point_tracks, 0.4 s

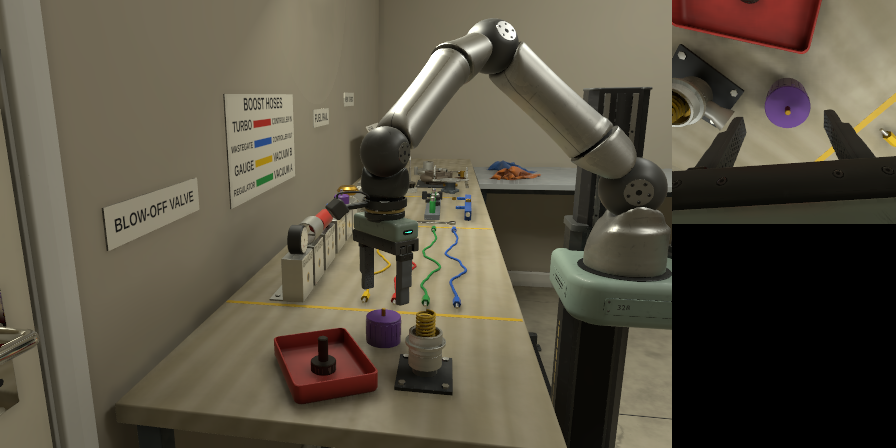R 79 106 876, 2 97 23, -55 -18 81, 80. Base. Camera 400, -1 -97 -23
0: (383.7, 216.1, 0.849)
1: (403.6, 296.8, 0.836)
2: (365.1, 279.7, 0.917)
base: (0.000, 0.000, 0.000)

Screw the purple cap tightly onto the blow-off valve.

0: (382.4, 222.6, 0.855)
1: (401.9, 302.8, 0.842)
2: (364.0, 285.1, 0.924)
